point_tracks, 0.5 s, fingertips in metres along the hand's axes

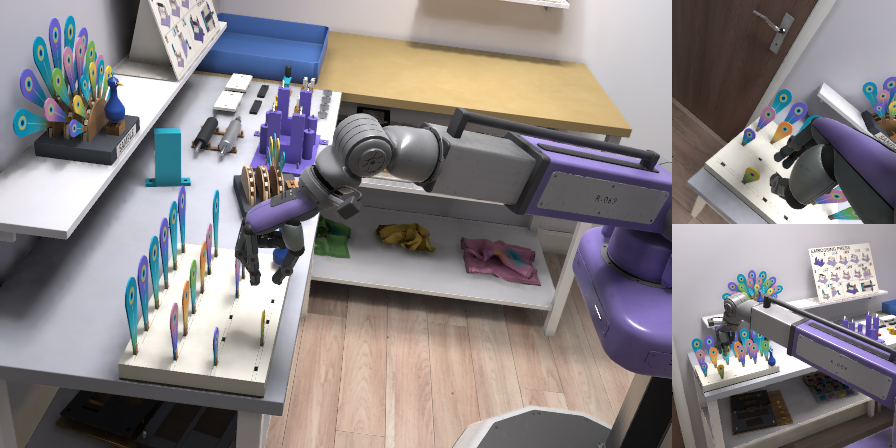R -98 71 1011, -12 89 44, -99 -9 -8, 15, tips 15 32 122, 24 63 123, 7 63 123, -8 31 78, -18 32 70. Base. Camera 698, 11 -85 -51
0: (272.3, 196.6, 0.959)
1: (278.1, 274.7, 1.013)
2: (253.0, 272.6, 1.010)
3 thumb: (0.015, 0.032, 0.122)
4 index: (0.024, 0.063, 0.123)
5 middle: (0.007, 0.063, 0.123)
6 ring: (-0.008, 0.031, 0.078)
7 little: (-0.018, 0.032, 0.070)
base: (0.000, 0.000, 0.000)

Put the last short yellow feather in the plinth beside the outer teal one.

0: (269.7, 221.8, 0.957)
1: (275.5, 299.7, 1.009)
2: (250.3, 297.6, 1.006)
3 thumb: (0.015, 0.033, 0.122)
6 ring: (-0.008, 0.031, 0.077)
7 little: (-0.018, 0.033, 0.070)
